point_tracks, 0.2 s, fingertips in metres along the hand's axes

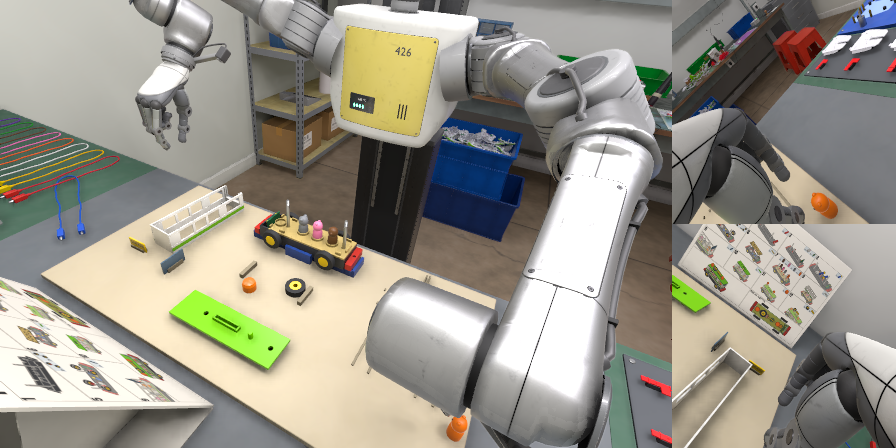R -342 -178 746, -6 80 59, -47 50 -73, 14, tips 15 30 134, 16 72 135, 7 47 80, -11 43 71. L 155 209 433, -3 77 63, -77 39 -50, 16, tips 15 -28 134, 17 -73 135, 7 -47 80, -11 -44 71. Base. Camera 505, 6 -80 -59
0: (159.7, 79.5, 0.675)
1: (179.3, 136.2, 0.759)
2: (166.6, 141.4, 0.734)
3 thumb: (0.015, 0.030, 0.134)
4 index: (0.016, 0.072, 0.135)
5 middle: (0.007, 0.047, 0.080)
6 ring: (-0.011, 0.043, 0.071)
10: (491.9, 337.6, 0.357)
11: (452.6, 402.4, 0.424)
12: (470.1, 383.9, 0.442)
13 thumb: (0.015, -0.028, 0.134)
14 index: (0.017, -0.073, 0.135)
15 middle: (0.007, -0.047, 0.080)
16 ring: (-0.011, -0.044, 0.071)
base: (0.000, 0.000, 0.000)

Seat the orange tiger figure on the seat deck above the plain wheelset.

0: (159.6, 79.5, 0.675)
1: (179.3, 136.2, 0.759)
2: (166.5, 141.4, 0.734)
10: (496.0, 354.5, 0.357)
11: (458.2, 419.3, 0.422)
12: (473.5, 398.6, 0.442)
14 index: (0.016, -0.073, 0.135)
15 middle: (0.007, -0.047, 0.079)
